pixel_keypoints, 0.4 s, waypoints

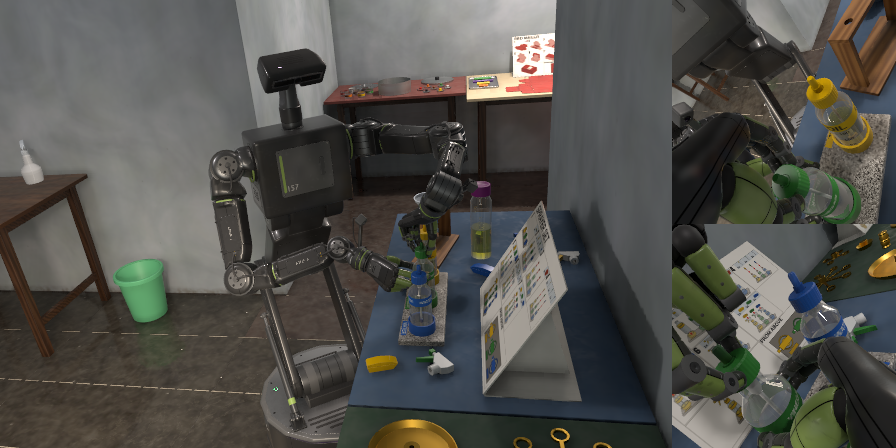R 219 129 1439, 96 17 21, 13 39 -91, 47, tips 15 14 124, 24 76 126, 6 76 125, -10 43 56, -22 42 51. L 219 62 1414, 11 90 41, 53 30 -79, 27, tips 15 -25 124, 24 -67 125, 6 -68 125, -10 -43 56, -22 -42 51. Base. Camera 1642, -11 -90 -41

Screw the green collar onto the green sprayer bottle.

R539562500581566495586580505t500523496i499489498m499489498r500500500l501499500 L583471499592541497578531502t499503500i501498500m501498500r500500500l500500500 B500500500
